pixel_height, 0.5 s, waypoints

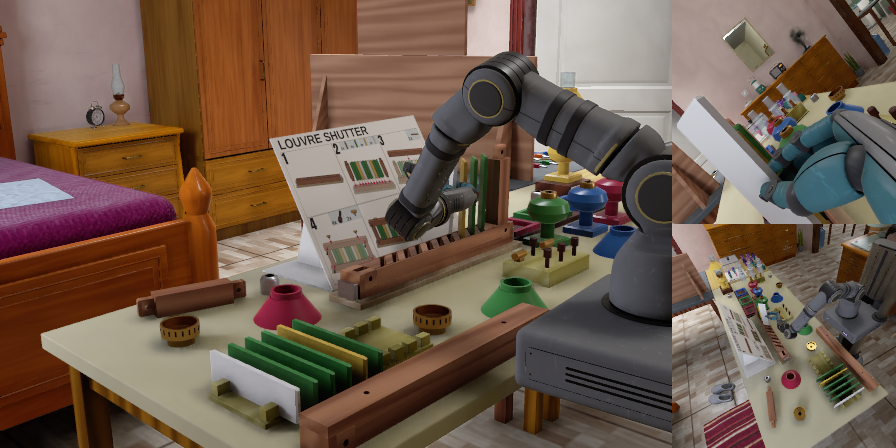R 220 316 1464, 0 1 100, 100 2 0, 3, tips 13 32 105, 19 47 105, 5 46 105. Base. Camera 479, -1 25 97, 100 3 0

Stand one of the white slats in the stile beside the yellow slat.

R454190157501500501497t499510496i500496499m500494498 B500500500
